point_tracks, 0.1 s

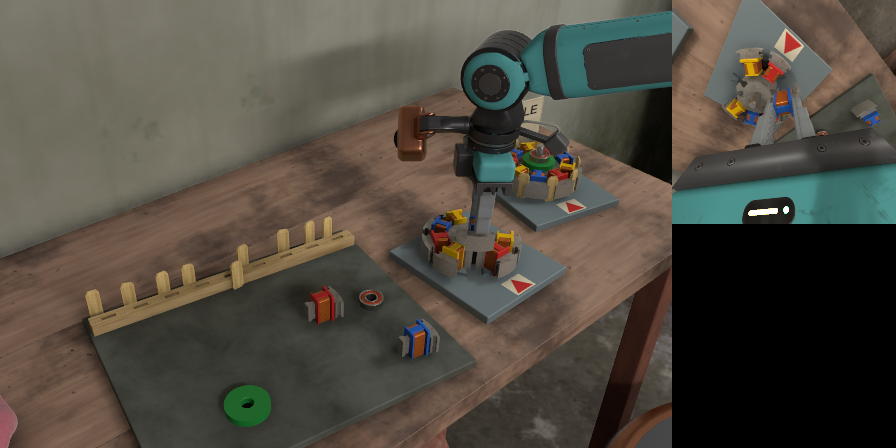R 205 -8 1052, -1 82 57, 0 57 -82, 24. Camera 710, 0 -82 -57
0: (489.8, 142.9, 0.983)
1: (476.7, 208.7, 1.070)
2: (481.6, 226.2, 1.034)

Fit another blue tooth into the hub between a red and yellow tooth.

0: (490.0, 151.9, 0.990)
1: (478.2, 221.2, 1.067)
2: (480.4, 229.2, 1.051)
